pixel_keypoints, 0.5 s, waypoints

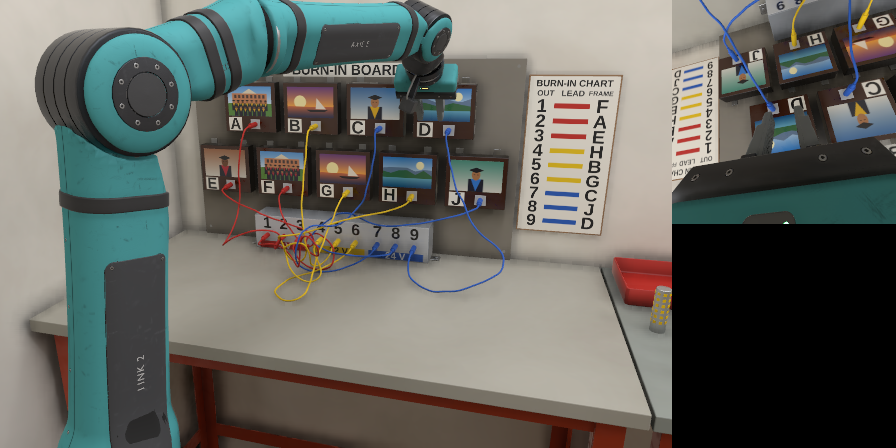R 188 -221 1138, 22 44 87, -96 -8 28, 29. Camera 1277, -1 -95 -30

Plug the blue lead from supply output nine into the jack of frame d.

R539255419569324422529323430
